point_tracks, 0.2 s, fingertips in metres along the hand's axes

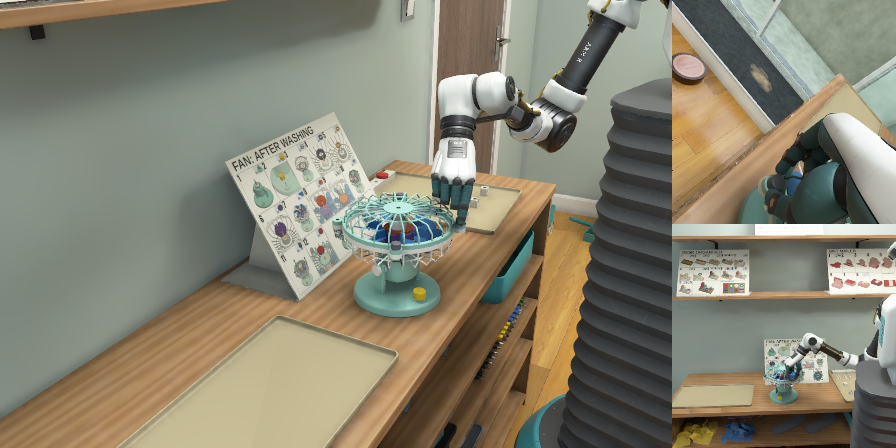R 228 -16 1129, 2 91 41, -20 40 -89, 8, tips 16 31 124, 16 63 125, 6 45 63, -10 43 56, -22 41 51. Base. Camera 627, -2 -91 -41
0: (463.8, 151.2, 1.080)
1: (459.9, 211.2, 1.142)
2: (459.6, 217.1, 1.117)
3 thumb: (0.016, 0.031, 0.124)
4 index: (0.016, 0.063, 0.125)
5 middle: (0.006, 0.045, 0.063)
6 ring: (-0.010, 0.043, 0.056)
7 little: (-0.022, 0.041, 0.051)
base: (0.000, 0.000, 0.000)

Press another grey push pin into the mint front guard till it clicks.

0: (463.8, 151.2, 1.081)
1: (459.9, 210.5, 1.145)
2: (459.6, 218.1, 1.114)
3 thumb: (0.016, 0.025, 0.124)
4 index: (0.016, 0.069, 0.126)
5 middle: (0.006, 0.044, 0.069)
6 ring: (-0.010, 0.040, 0.061)
7 little: (-0.022, 0.040, 0.055)
